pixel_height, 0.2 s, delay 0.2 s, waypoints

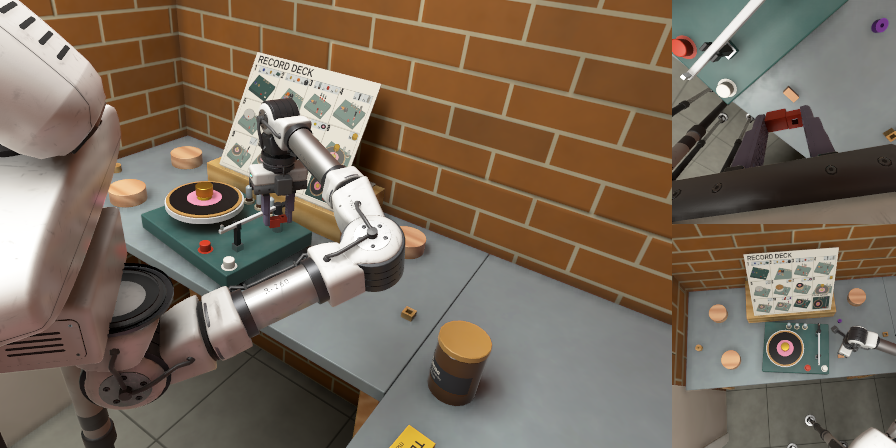R -82 543 891, 0 100 0, 92 0 39, 38. Base. Camera 719, 4 52 85, 100 -8 0

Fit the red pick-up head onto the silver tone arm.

R221213170500452500490 B500500500
